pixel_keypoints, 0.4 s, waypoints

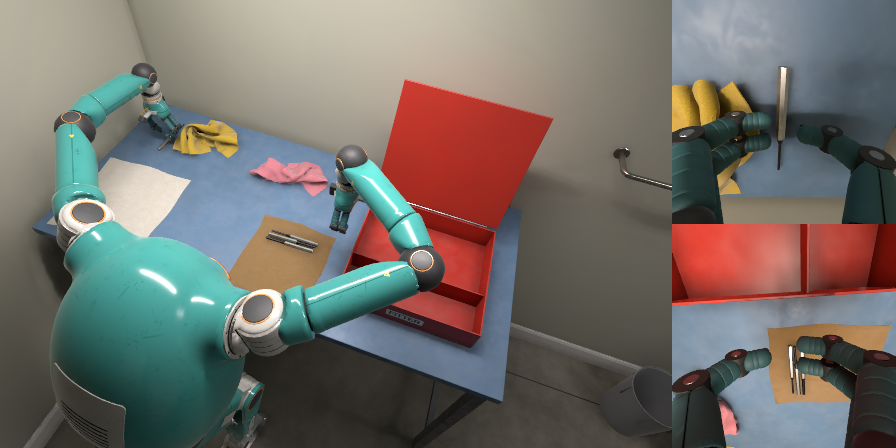R 21 -6 1145, -6 60 80, -34 74 -58, 23, tips 0 -20 130, 12 19 131, -12 19 131. L -601 -319 1468, -6 58 81, -92 -34 18, 23, tips 0 21 130, 12 -19 131, -12 -19 131. Base. Camera 1053, 7 -60 -79

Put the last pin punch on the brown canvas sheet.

R510452500508489498504502502t500499500i500499500m500500500 L324336522329375519337378520t500499500i500500500m500500500
